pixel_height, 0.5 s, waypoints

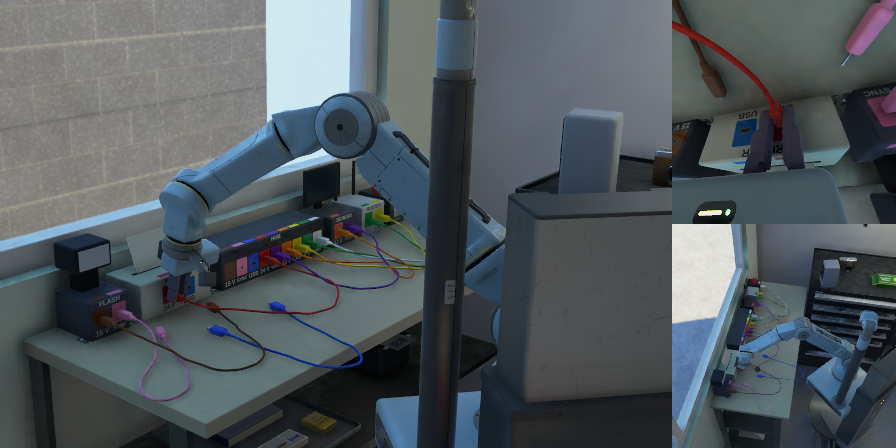R -280 608 1537, -19 97 15, -63 0 -78, 11. Base. Camera 651, 0 29 96, 100 -1 0

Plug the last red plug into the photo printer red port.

R171291043501500501489 B500500500
